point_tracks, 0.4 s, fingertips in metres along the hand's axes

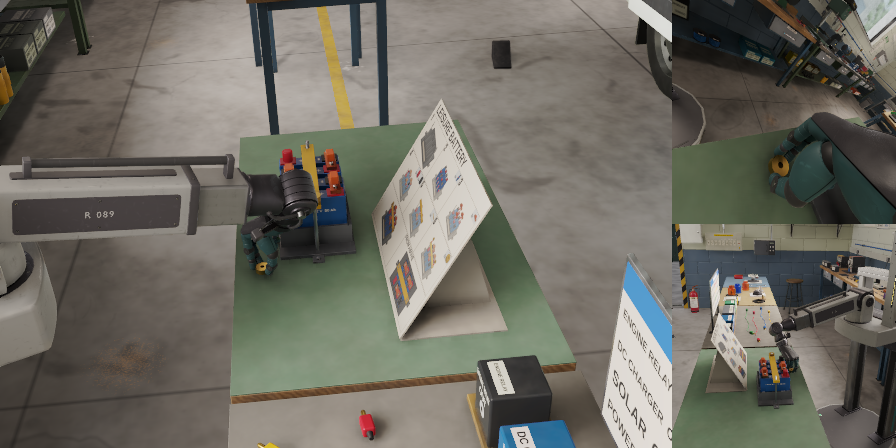R -147 82 1625, 5 84 53, -69 -36 63, 22, tips 14 28 122, 24 65 123, 6 65 122, -8 30 74, -17 31 65. Base. Camera 949, -5 -84 -54
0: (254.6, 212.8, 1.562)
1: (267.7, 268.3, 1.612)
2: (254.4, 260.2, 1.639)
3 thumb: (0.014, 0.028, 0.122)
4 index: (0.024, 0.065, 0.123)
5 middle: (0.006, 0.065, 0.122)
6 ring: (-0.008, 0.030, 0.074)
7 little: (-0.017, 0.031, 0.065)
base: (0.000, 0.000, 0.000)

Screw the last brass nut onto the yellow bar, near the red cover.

0: (252.5, 204.2, 1.557)
1: (263.2, 258.6, 1.613)
2: (254.9, 253.4, 1.630)
3 thumb: (0.016, 0.038, 0.119)
4 index: (0.023, 0.059, 0.122)
5 middle: (0.006, 0.062, 0.121)
6 ring: (-0.008, 0.028, 0.067)
7 little: (-0.016, 0.031, 0.060)
